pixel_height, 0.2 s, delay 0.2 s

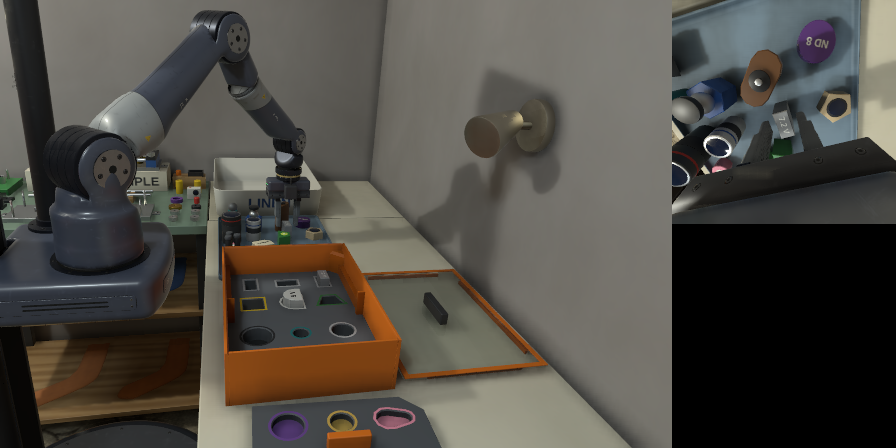R -103 480 1249, 0 100 -1, 96 0 28, 37. Base. Camera 533, 2 36 93, 100 -7 0

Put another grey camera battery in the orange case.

R286223045 B500500500
